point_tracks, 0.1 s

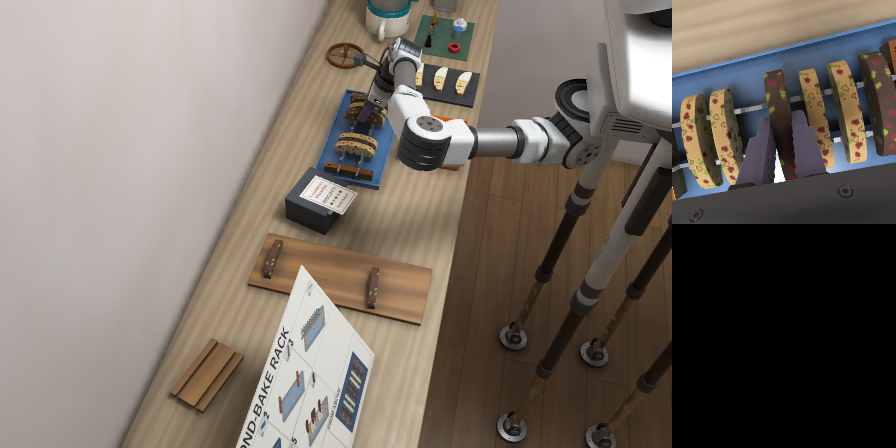R 72 -286 1750, -40 50 77, 25 -74 62, 16. Base. Camera 2107, 2 -63 -77
0: (383.9, 82.5, 1.658)
1: (361.3, 117.4, 1.739)
2: (364.4, 108.6, 1.761)
base: (0.000, 0.000, 0.000)

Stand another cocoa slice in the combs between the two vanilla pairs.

0: (383.8, 87.4, 1.670)
1: (361.4, 121.6, 1.751)
2: (364.2, 113.5, 1.772)
